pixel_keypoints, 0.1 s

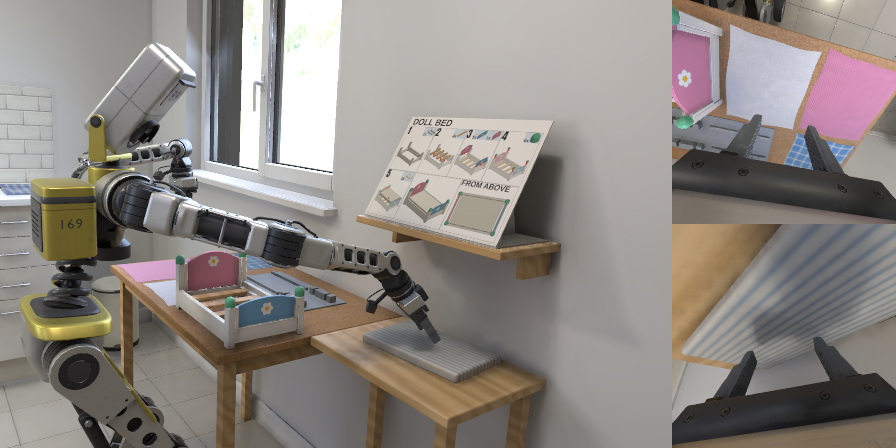R 227 264 1354, 53 80 28, -23 -18 96, 80. L -488 -34 1768, 2 97 23, -60 -17 78, 60. Base. Camera 547, 6 -98 -18

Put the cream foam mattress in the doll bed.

R566607501 L346428500 B500500500
